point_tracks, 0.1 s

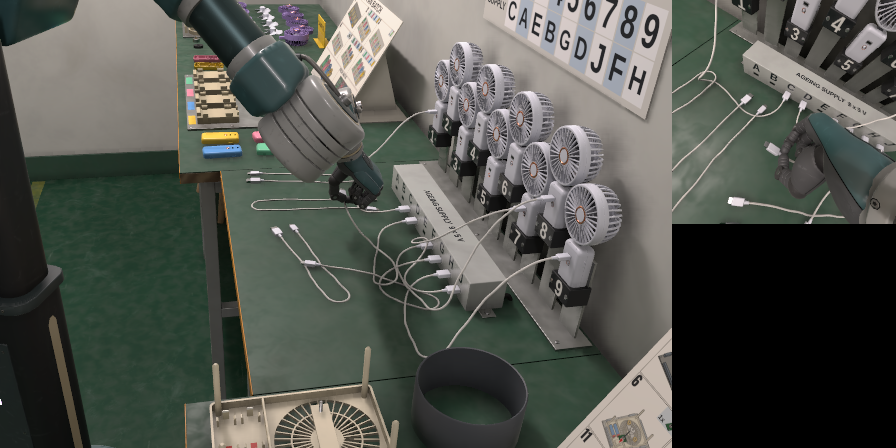R 17 -37 1263, -38 71 60, 91 17 37, 0, tips 17 38 107, 19 51 108, 7 45 63, -11 43 56, -22 42 51. Base. Camera 1470, 4 -86 -51
0: (370.1, 154.4, 1.191)
1: (339.0, 202.4, 1.260)
2: (348.6, 204.4, 1.267)
3: (0.017, 0.038, 0.107)
4: (0.019, 0.051, 0.108)
5: (0.007, 0.045, 0.063)
6: (-0.011, 0.043, 0.056)
7: (-0.022, 0.042, 0.051)
base: (0.000, 0.000, 0.000)

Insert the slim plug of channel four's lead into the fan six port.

0: (387.9, 152.7, 1.168)
1: (351.2, 195.2, 1.243)
2: (360.7, 199.9, 1.247)
3: (0.020, 0.055, 0.096)
4: (0.023, 0.035, 0.096)
5: (0.007, 0.045, 0.062)
7: (-0.021, 0.042, 0.051)
